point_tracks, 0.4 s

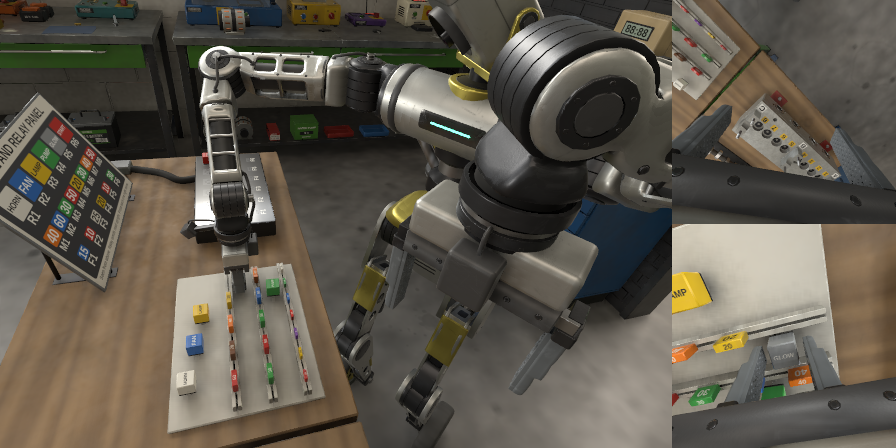R -210 119 818, -8 78 62, -24 -62 75, 42. L 102 93 326, -8 78 62, 75 45 -48, 110. Base. Camera 634, 8 -78 -62
0: (232.9, 235.7, 0.743)
1: (238.7, 288.5, 0.794)
2: (237.2, 267.7, 0.841)
10: (502.4, 221.3, 0.252)
11: (528.4, 379.2, 0.295)
12: (391.5, 289.7, 0.357)
base: (0.000, 0.000, 0.000)

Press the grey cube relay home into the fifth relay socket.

0: (233.1, 236.7, 0.745)
1: (238.9, 289.4, 0.796)
2: (237.4, 268.7, 0.843)
